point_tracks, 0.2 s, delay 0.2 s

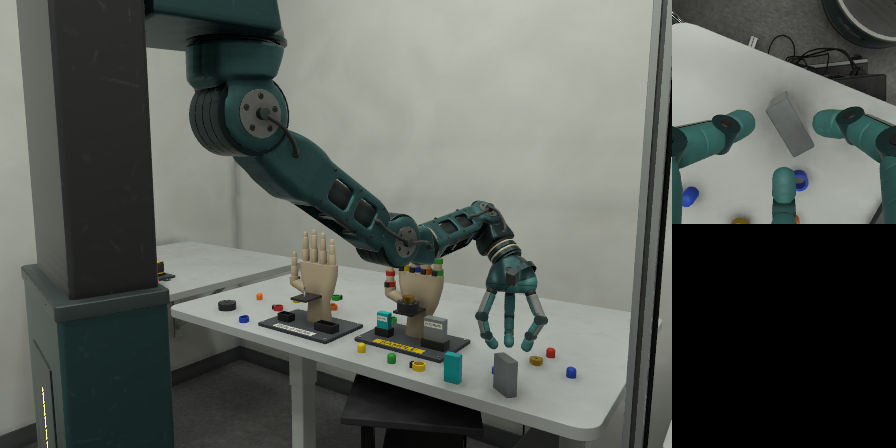R 327 221 1022, -5 99 -10, -69 3 72, 48, tips 0 -32 152, 28 16 152, -28 16 152. Base. Camera 459, 0 -99 -14
0: (510.0, 276.4, 1.034)
1: (525.6, 342.6, 0.997)
2: (492.1, 338.1, 1.047)
3: (0.000, -0.032, 0.152)
4: (0.028, 0.016, 0.152)
5: (-0.028, 0.016, 0.152)
base: (0.000, 0.000, 0.000)

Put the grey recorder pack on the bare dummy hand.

0: (509.9, 278.4, 1.034)
1: (525.6, 344.7, 0.998)
2: (491.9, 340.0, 1.047)
3: (0.000, -0.033, 0.152)
4: (0.028, 0.017, 0.152)
5: (-0.029, 0.016, 0.152)
